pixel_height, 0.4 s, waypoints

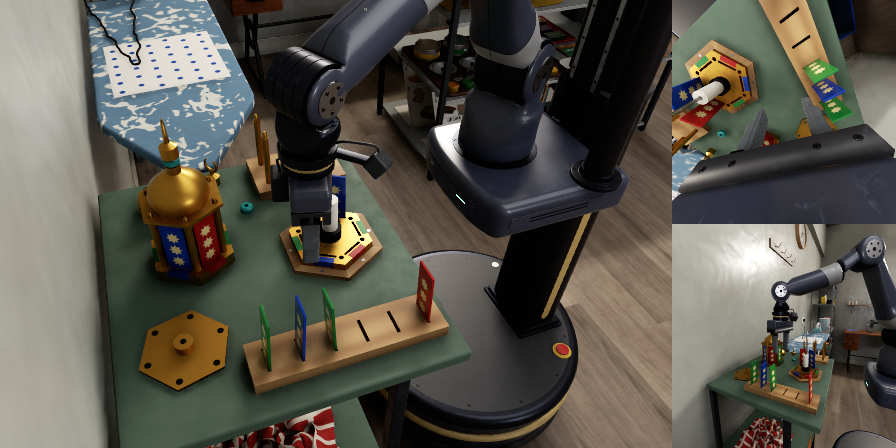R -33 522 532, -1 100 1, 10 1 -99, 52. Base. Camera 683, 0 68 73, 100 0 0

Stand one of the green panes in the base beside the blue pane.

R329276147499473502500 B500500500
